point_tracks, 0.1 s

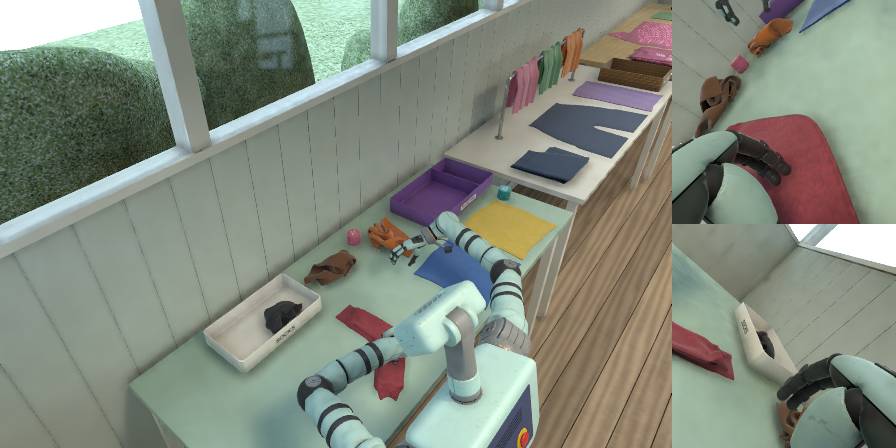R 232 135 1738, -35 81 47, -90 -16 -40, 53, tips 13 6 104, 18 72 105, 4 72 105. L 173 402 1551, 4 78 63, 23 60 -77, 54, tips 12 -6 104, 18 -73 105, 3 -73 105. Base. Camera 1267, -5 -80 -59
0: (415.9, 234.2, 1.682)
1: (409.9, 262.8, 1.753)
2: (392.2, 260.0, 1.724)
3: (0.013, 0.006, 0.104)
4: (0.018, 0.072, 0.105)
5: (0.004, 0.072, 0.105)
10: (391.3, 326.5, 1.476)
11: (393.9, 361.0, 1.523)
12: (386.5, 342.1, 1.579)
13: (0.012, -0.006, 0.104)
14: (0.018, -0.073, 0.105)
15: (0.003, -0.073, 0.105)
base: (0.000, 0.000, 0.000)

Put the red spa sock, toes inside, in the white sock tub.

0: (415.7, 234.1, 1.682)
1: (409.8, 262.8, 1.753)
2: (392.1, 260.0, 1.724)
10: (391.3, 327.2, 1.477)
11: (393.6, 361.2, 1.526)
12: (386.5, 343.0, 1.580)
13: (0.013, -0.010, 0.104)
14: (0.018, -0.071, 0.105)
15: (0.004, -0.072, 0.105)
